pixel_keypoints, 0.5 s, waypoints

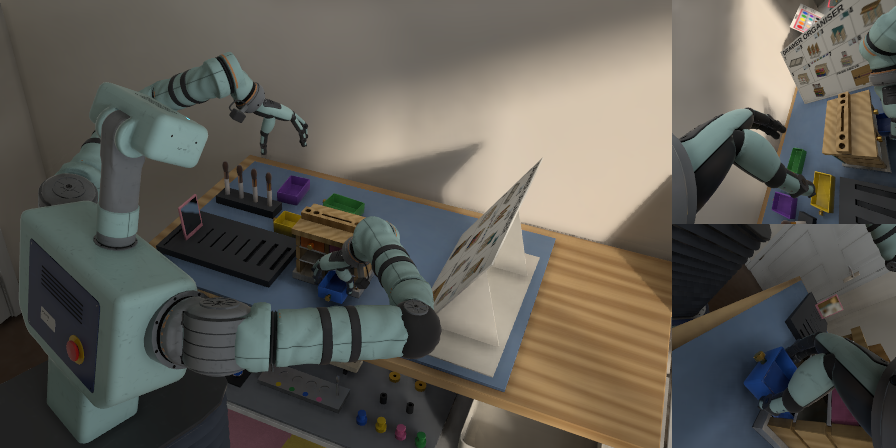R -3 134 1495, 7 70 72, -91 -25 33, 53, tips 13 6 104, 18 72 105, 3 72 105. L -111 -166 1466, 6 80 60, -94 25 -23, 74, tips 13 4 104, 18 -82 105, 3 -83 105. Base. Camera 1799, 2 -82 -58

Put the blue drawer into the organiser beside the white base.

R494536500515599499481583501t500496500i500504500m500504500 L441305500424389500469374501t500500500i500500500m500500500 B500501500
